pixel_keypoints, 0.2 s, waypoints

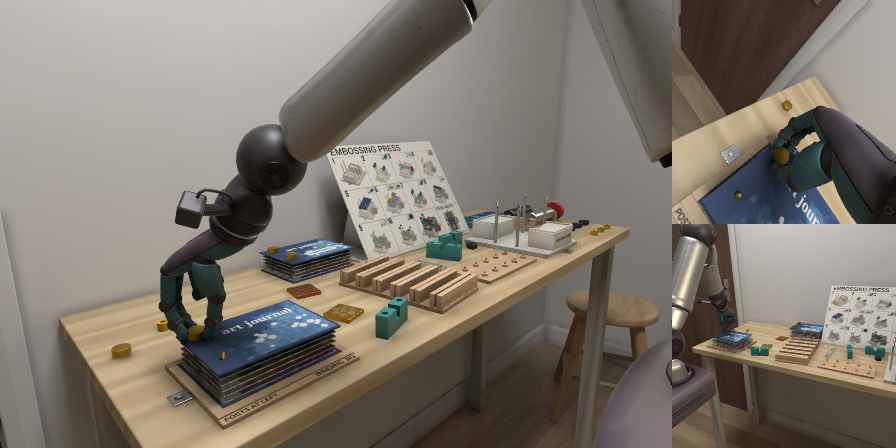R -173 131 536, 3 98 20, -92 -5 39, 17, tips 14 32 124, 24 64 125, 6 64 125, -10 41 57, -21 41 51. Base. Camera 298, -3 -98 -21

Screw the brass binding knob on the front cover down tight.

R352514498362658494361648505t503511497i499497499m500495498r500500500l500500499 B500500500
